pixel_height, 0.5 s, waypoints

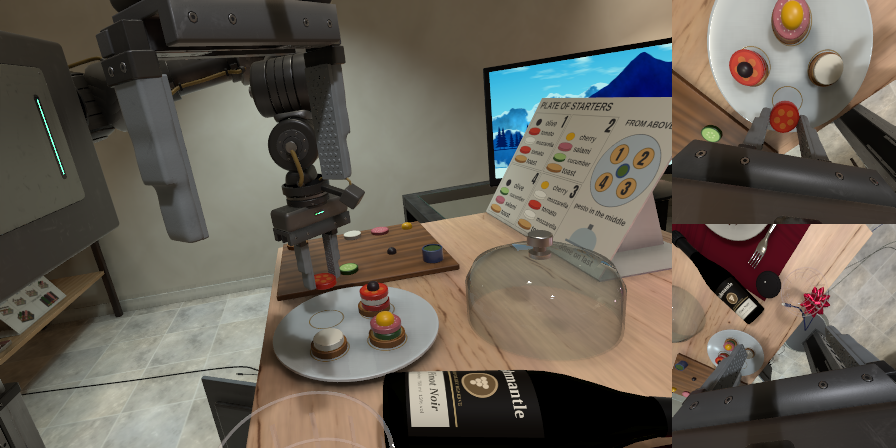R -44 44 236, 0 100 0, -61 0 -80, 110. L -63 264 589, 0 100 0, -78 0 -62, 38. Base. Camera 349, -5 30 95, 99 15 0

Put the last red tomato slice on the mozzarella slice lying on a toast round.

R272182305 L322304077499500500498 B501500500
